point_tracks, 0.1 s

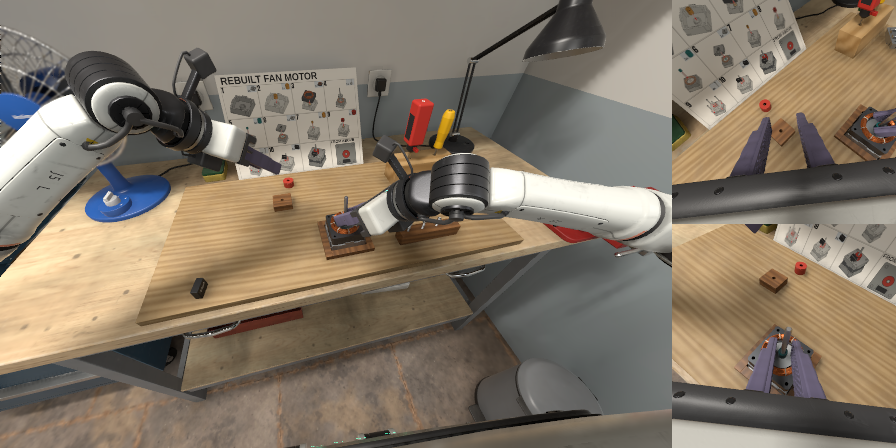R 21 -16 494, -49 12 86, 73 -50 48, 22. L -151 -127 483, 31 4 95, 90 31 -31, 38. Base. Camera 1330, 0 -69 -72
0: (380.9, 205.8, 0.390)
1: (337.8, 220.5, 0.484)
2: (351.1, 211.4, 0.504)
10: (220.6, 143.3, 0.369)
11: (276.1, 167.3, 0.474)
12: (254.4, 161.0, 0.492)
base: (0.000, 0.000, 0.000)

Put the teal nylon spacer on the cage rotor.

0: (380.9, 205.7, 0.390)
1: (336.8, 221.0, 0.482)
2: (351.9, 210.7, 0.505)
10: (220.5, 143.3, 0.369)
11: (276.1, 167.3, 0.474)
12: (254.4, 160.9, 0.492)
